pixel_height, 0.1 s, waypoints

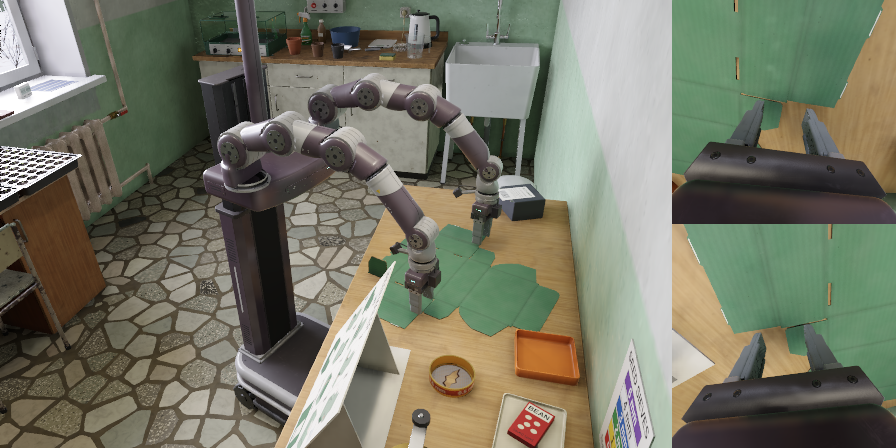R 184 902 1063, 5 100 7, 60 -8 80, 55. L 409 902 1362, -4 100 -7, 60 8 80, 55. Base. Camera 947, -3 52 85, 100 5 0

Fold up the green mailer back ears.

R432306025501500500500 L484246025500500501500 B501500500
